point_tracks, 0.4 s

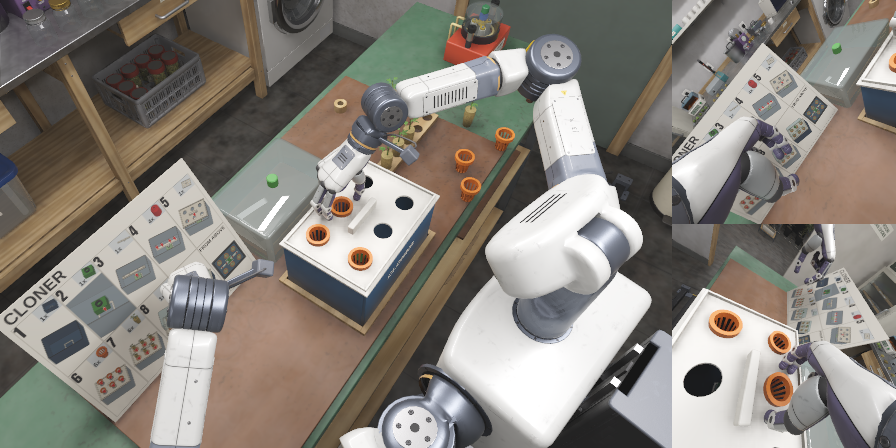R 12 -41 1052, 1 57 82, -82 47 -32, 60, tips 15 9 124, 24 84 125, 7 85 125, -10 41 63, -22 40 56. L -218 141 883, 2 59 81, 52 68 -51, 28, tips 15 -25 125, 23 -69 125, 7 -68 125, -10 -40 66, -21 -39 59. Base. Camera 1022, -1 -57 -82
0: (341.0, 163.9, 0.953)
1: (356.6, 194.0, 1.065)
2: (324.6, 212.1, 1.039)
3: (0.015, 0.009, 0.124)
4: (0.024, 0.084, 0.125)
5: (0.007, 0.085, 0.125)
6: (-0.010, 0.041, 0.063)
7: (-0.022, 0.040, 0.056)
10: (191.4, 268.6, 0.786)
11: (214.0, 315.6, 0.870)
12: (202.8, 294.1, 0.895)
13: (0.015, -0.025, 0.125)
14: (0.023, -0.069, 0.125)
15: (0.007, -0.068, 0.125)
16: (-0.010, -0.040, 0.066)
17: (-0.021, -0.039, 0.059)
base: (0.000, 0.000, 0.000)

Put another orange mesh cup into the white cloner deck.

0: (355.3, 137.4, 0.925)
1: (370.1, 171.6, 1.036)
2: (336.9, 188.7, 1.011)
5: (0.007, 0.084, 0.125)
6: (-0.010, 0.041, 0.065)
7: (-0.022, 0.039, 0.059)
10: (191.4, 268.7, 0.786)
11: (214.0, 315.7, 0.870)
12: (202.9, 294.2, 0.895)
14: (0.023, -0.068, 0.125)
15: (0.007, -0.069, 0.125)
17: (-0.021, -0.039, 0.060)
